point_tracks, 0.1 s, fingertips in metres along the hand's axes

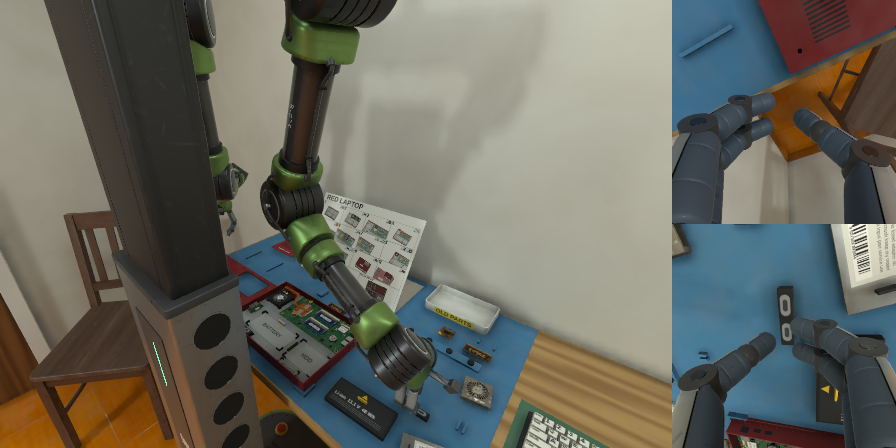R 163 358 657, 11 83 54, -60 49 -64, 12, tips 0 -15 145, 12 14 147, -12 14 146. L -448 30 1259, 0 91 41, -95 13 -28, 15, tips 0 16 146, 12 -16 147, -12 -16 146. Base. Camera 652, 0 -91 -41
0: (415.0, 360.0, 0.592)
1: (416.5, 387.9, 0.667)
2: (409.8, 400.8, 0.647)
3 thumb: (0.000, -0.015, 0.145)
4 index: (0.012, 0.014, 0.147)
5 middle: (-0.012, 0.014, 0.146)
10: (218.7, 202.4, 1.210)
11: (218.6, 231.1, 1.254)
12: (227.9, 229.9, 1.264)
13 thumb: (0.000, 0.016, 0.146)
14 index: (0.012, -0.016, 0.147)
15 middle: (-0.012, -0.016, 0.146)
base: (0.000, 0.000, 0.000)

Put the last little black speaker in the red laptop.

0: (414.0, 365.8, 0.595)
1: (416.9, 393.6, 0.669)
2: (409.9, 406.3, 0.650)
5 middle: (-0.012, 0.013, 0.146)
10: (218.7, 202.4, 1.210)
11: (218.6, 231.1, 1.255)
12: (227.8, 229.9, 1.264)
13 thumb: (0.000, 0.017, 0.145)
14 index: (0.012, -0.015, 0.147)
